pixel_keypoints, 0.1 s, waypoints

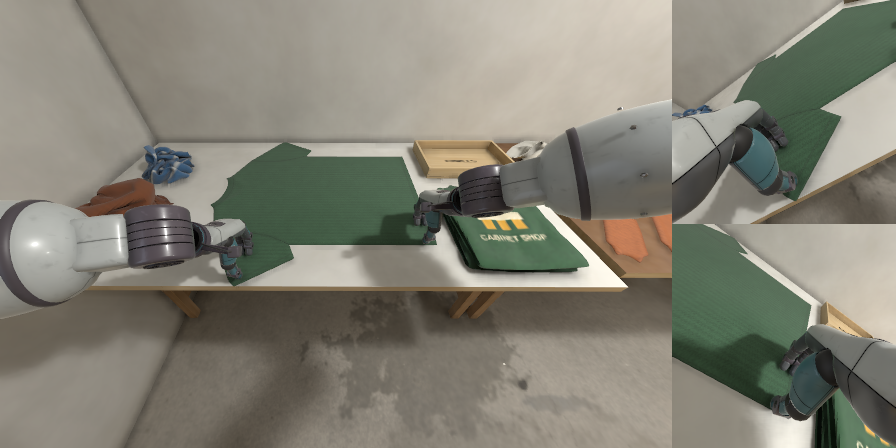R 252 14 665, 0 70 71, 0 -71 70, 48, tips 21 24 153, 30 92 155, 5 93 155. L -240 94 586, 0 70 71, 0 71 -70, 49, tips 21 -23 154, 29 -93 155, 6 -93 154. Base. Head 0 45. Camera 501, 0 -71 -71

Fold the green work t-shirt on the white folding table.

R599458502588518508583495498t500503500i500496500m500495500 L390506506402570510409540501t500495500i500505500m500504500 B500500500 E497500
